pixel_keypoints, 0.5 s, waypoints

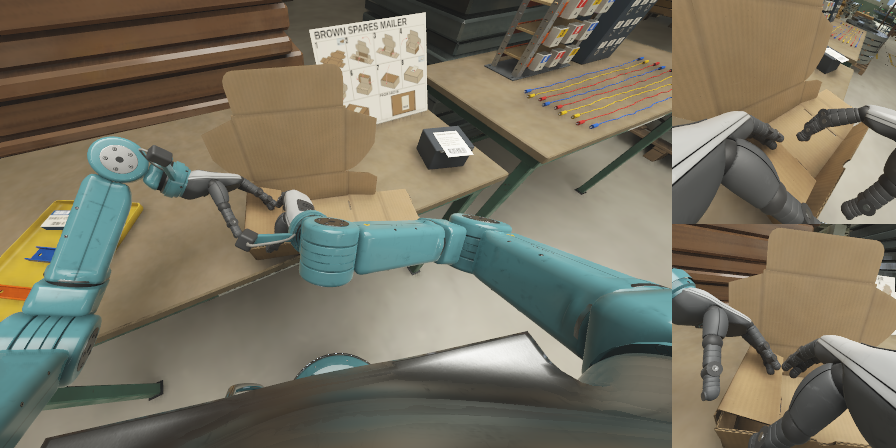R -120 2 456, -57 35 75, 11 -87 48, 85, tips 15 -3 124, 21 97 125, 4 97 125. L -169 -16 470, 64 74 23, -34 53 -78, 96, tips 15 12 123, 21 -106 124, 4 -107 125. Base. Head -10 56. Camera 1309, 0 -56 -83

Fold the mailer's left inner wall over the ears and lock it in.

R458481527427545538441473524t500500500i500500500m500500500 L376420501400510501435468501t500500500i500500500m499500500 B500500500
